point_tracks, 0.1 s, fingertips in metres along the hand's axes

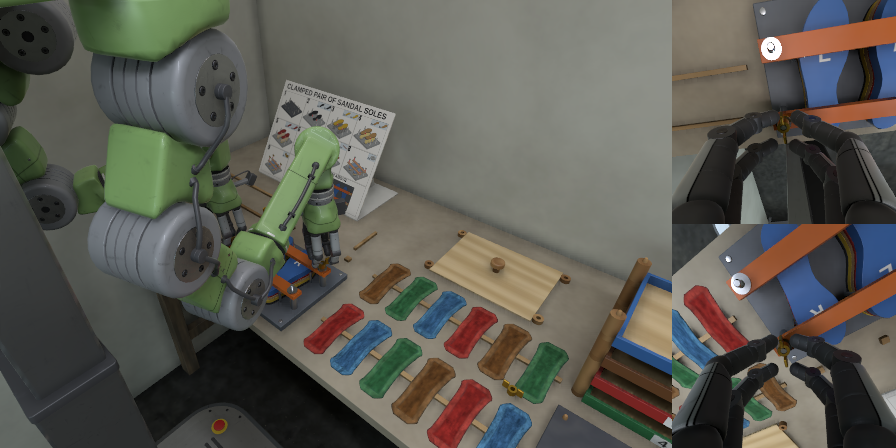R -31 70 947, 2 81 59, -31 -55 77, 12, tips 18 -13 146, 18 14 147, -18 14 147, -18 -15 147. L -246 29 1007, 1 81 58, 63 45 -64, 11, tips 19 14 146, 18 -13 146, -18 -14 147, -18 14 146. Base. Camera 709, -1 -81 -59
0: (318.4, 209.2, 0.876)
1: (322.7, 260.1, 0.934)
2: (318.4, 251.1, 0.959)
3 thumb: (0.018, -0.013, 0.146)
4 index: (0.018, 0.014, 0.147)
5 middle: (-0.018, 0.014, 0.147)
6 ring: (-0.018, -0.015, 0.147)
10: (218.2, 190.9, 0.937)
11: (230.3, 239.0, 0.997)
12: (223.9, 232.7, 1.017)
13 thumb: (0.019, 0.014, 0.146)
14 index: (0.018, -0.013, 0.146)
15 middle: (-0.018, -0.014, 0.147)
16 ring: (-0.018, 0.014, 0.146)
base: (0.000, 0.000, 0.000)

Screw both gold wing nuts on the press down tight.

0: (318.1, 205.7, 0.871)
1: (325.6, 255.6, 0.933)
2: (315.0, 249.5, 0.950)
4 index: (0.018, 0.014, 0.146)
5 middle: (-0.018, 0.013, 0.146)
6 ring: (-0.018, -0.014, 0.147)
10: (217.2, 187.5, 0.932)
11: (231.9, 234.2, 0.997)
12: (220.8, 231.5, 1.006)
14 index: (0.018, -0.012, 0.146)
16 ring: (-0.018, 0.013, 0.146)
